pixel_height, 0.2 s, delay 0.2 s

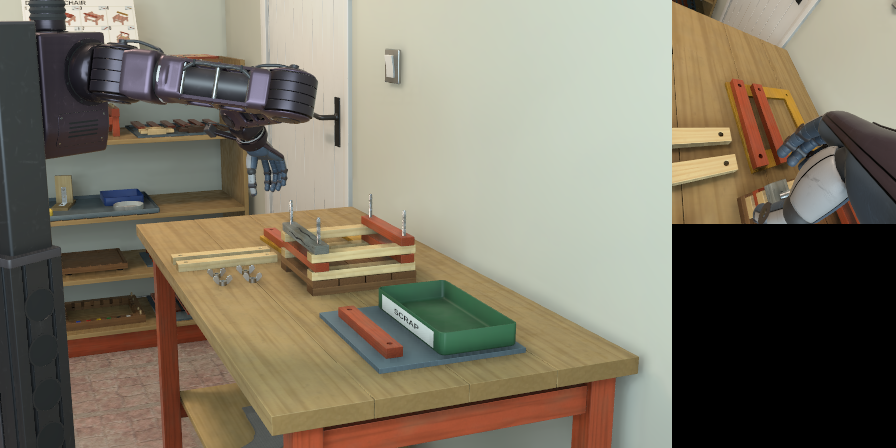R -161 363 1908, -1 100 1, 47 0 88, 47, tips 12 9 105, 17 69 106, 3 68 105, -10 69 102, -23 71 92. Base. Camera 544, 0 23 97, 100 1 0

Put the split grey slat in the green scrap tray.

R292192184499564500500t500500500i500501500m500501500r500500500l499500500 B500500500
